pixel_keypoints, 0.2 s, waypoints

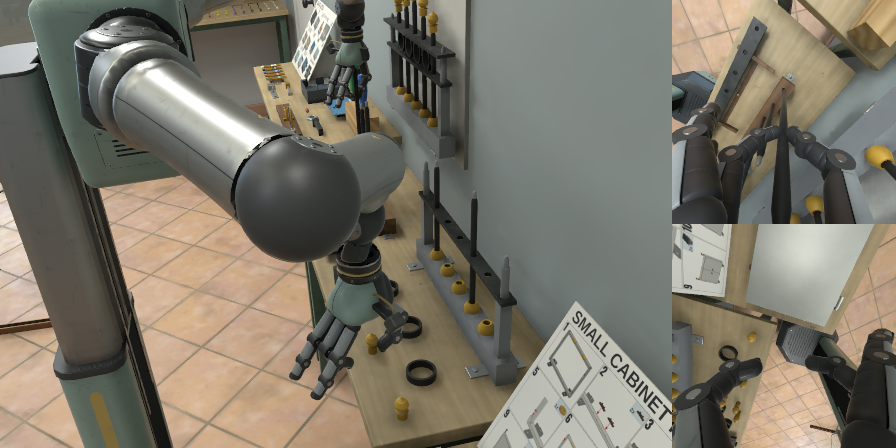R 43 193 935, 8 87 48, -83 32 -45, 44, tips 0 -32 129, 23 96 135, 0 30 131, -23 102 129. L 55 -355 1775, 8 88 48, 75 -37 55, 4, tips 0 11 144, 23 -78 145, 0 -10 146, -23 -86 142. Base. Camera 1618, -8 -87 -48

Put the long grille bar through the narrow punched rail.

R524596499547684501510713498t500500500i500504496m500501500r500500501 L514211483519277482515279484t500473483i500500500m500542469r500503501 B500500500
